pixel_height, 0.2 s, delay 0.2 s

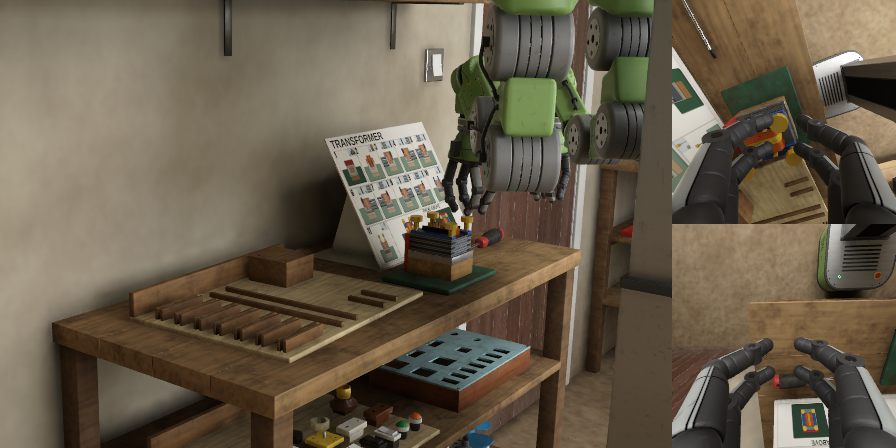R 489 401 2097, 0 100 0, -59 0 -81, 22, tips 18 -19 147, 18 19 147, -18 19 147, -18 -19 146. L 273 383 1856, 0 100 -1, 53 0 -85, 24, tips 18 20 147, 18 -20 146, -18 -20 146, -18 20 147. Base. Camera 536, 0 22 97, 100 -2 0

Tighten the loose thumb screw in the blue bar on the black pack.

R547193135500500500501t500499500i500500500m500500500r500500501 L471206153500400500499t501500500i500500500m500500500r500500500 B500500500
